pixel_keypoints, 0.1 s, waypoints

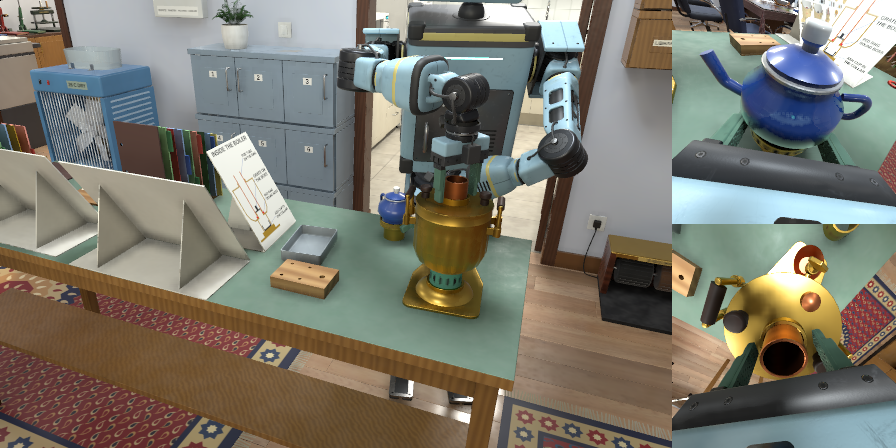R 254 -67 1066, 1 90 44, 90 -20 38, 76. L 167 -8 1419, -83 51 -21, -44 -39 81, 84. Base. Camera 1458, 0 -90 -44

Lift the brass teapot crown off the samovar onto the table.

R623372501599460501636448501 L592464502549486498567505504 B499500500
